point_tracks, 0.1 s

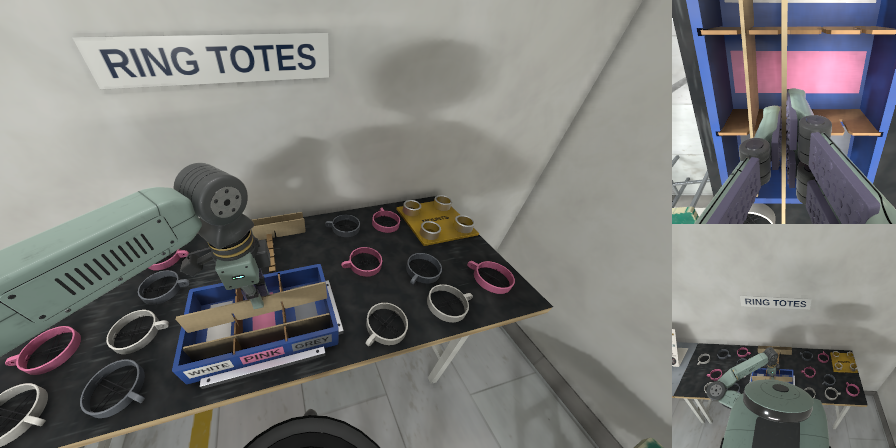R -154 146 495, 4 76 65, -25 -62 74, 2. Base. Head -13 40. Camera 548, 0 -77 -64
0: (238.2, 256.5, 0.417)
1: (256.1, 302.6, 0.487)
2: (255.9, 293.2, 0.503)
base: (0.000, 0.000, 0.000)
head: (-0.226, 0.699)

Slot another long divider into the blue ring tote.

0: (236.9, 259.2, 0.420)
1: (254.6, 304.2, 0.490)
2: (254.4, 295.6, 0.505)
